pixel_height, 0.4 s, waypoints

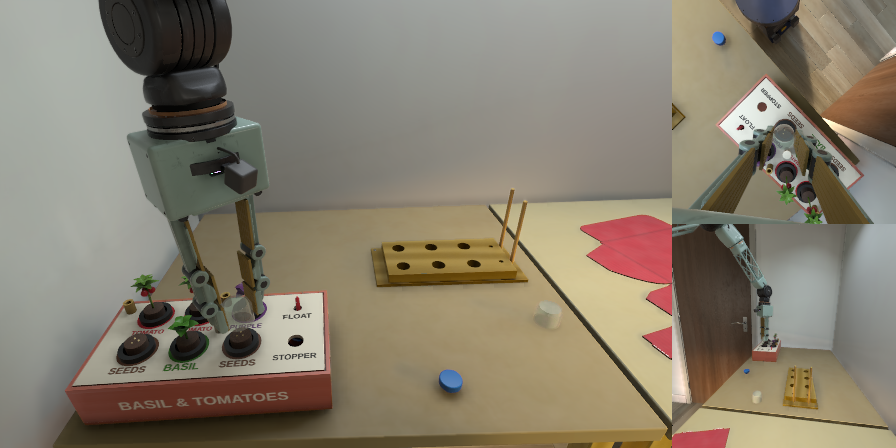R -150 335 392, 2 100 0, -76 1 -65, 41. Base. Camera 487, -2 48 88, 100 4 0

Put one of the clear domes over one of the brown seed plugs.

R233309140500500502497
